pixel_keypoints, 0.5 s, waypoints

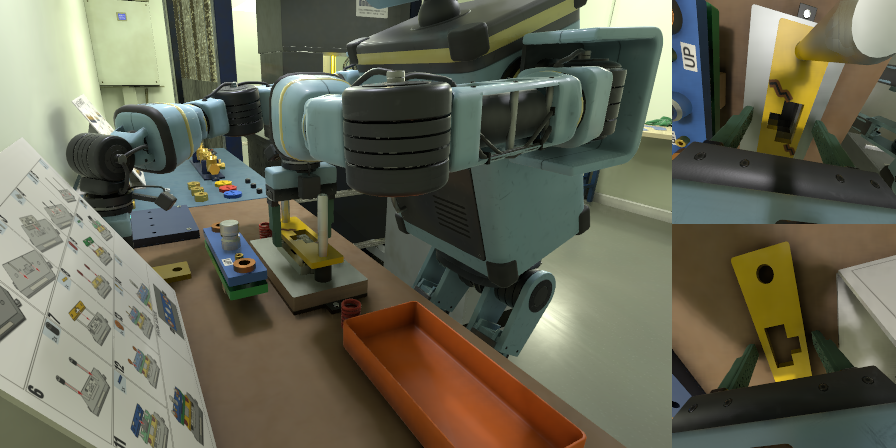R -362 91 696, -1 93 36, 45 33 -83, 76. L -59 19 714, -1 94 34, 89 -15 42, 83. Base. Camera 1226, 1 -94 -35

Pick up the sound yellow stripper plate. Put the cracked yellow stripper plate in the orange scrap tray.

R277479500289572465290585537 L464414499476512481455518519 B500500500
